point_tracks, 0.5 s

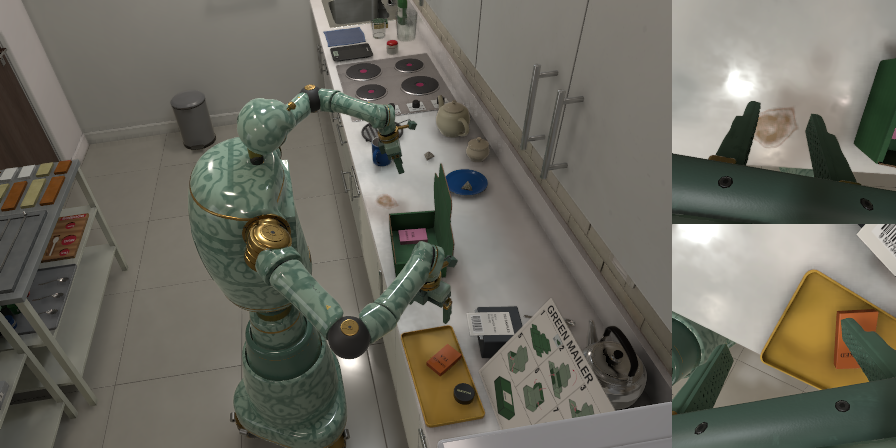R 252 231 1471, 14 69 71, 76 38 -52, 101. L 224 -204 1893, 35 70 62, 1 66 -75, 44. Base. Camera 1273, -8 -75 -66
0: (426.6, 280.5, 1.387)
1: (408.9, 297.8, 1.503)
2: (447.0, 318.3, 1.440)
10: (389.2, 137.3, 1.819)
11: (399.9, 170.1, 1.869)
12: (398.1, 159.6, 1.917)
base: (0.000, 0.000, 0.000)

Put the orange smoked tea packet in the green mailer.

0: (441.3, 317.8, 1.325)
1: (424.9, 330.7, 1.446)
2: (459.9, 359.3, 1.371)
10: (389.2, 137.3, 1.819)
11: (400.0, 170.1, 1.869)
12: (398.1, 159.6, 1.917)
